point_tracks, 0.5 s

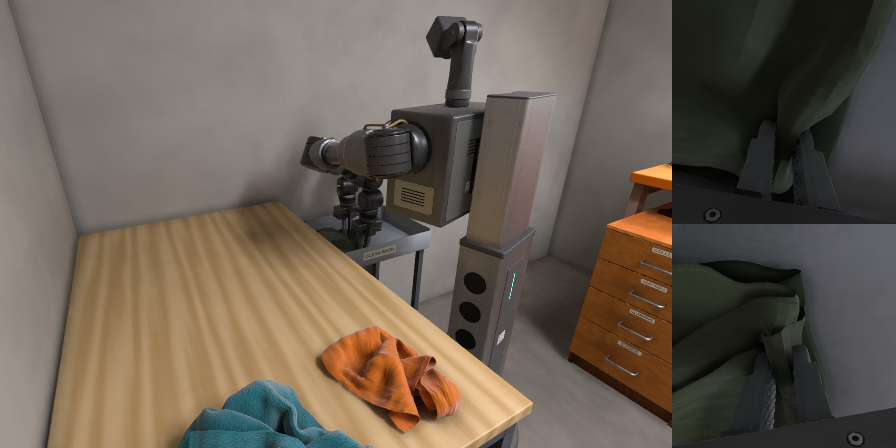R 48 33 1609, 0 92 39, 87 -19 45, 15. L 108 87 1473, -8 85 53, 88 -19 44, 15. Base. Camera 1320, 0 -92 -39
0: (346.5, 204.3, 1.561)
1: (342.7, 231.4, 1.601)
2: (349.7, 229.8, 1.616)
10: (366.3, 219.3, 1.409)
11: (366.1, 244.3, 1.480)
12: (358.7, 246.2, 1.465)
base: (0.000, 0.000, 0.000)

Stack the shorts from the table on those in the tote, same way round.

0: (345.0, 205.0, 1.559)
1: (342.3, 231.9, 1.601)
2: (347.3, 230.7, 1.612)
10: (365.0, 220.1, 1.407)
11: (363.9, 245.5, 1.476)
12: (358.4, 246.9, 1.465)
